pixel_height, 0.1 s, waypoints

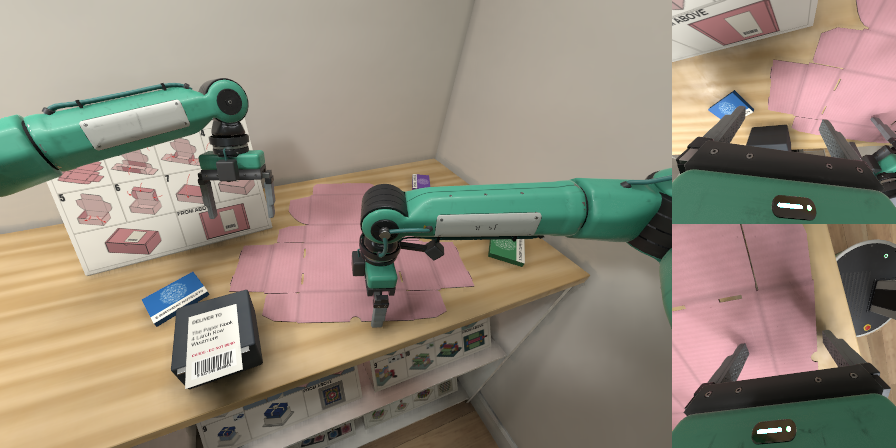R 74 467 334, 0 100 1, 3 1 -100, 110. L -195 347 453, 1 97 -25, 100 -1 2, 110. Base. Camera 487, 0 64 77, 100 0 0

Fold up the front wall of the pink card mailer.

R371297008502501500500 L241211140501501500500 B500500500
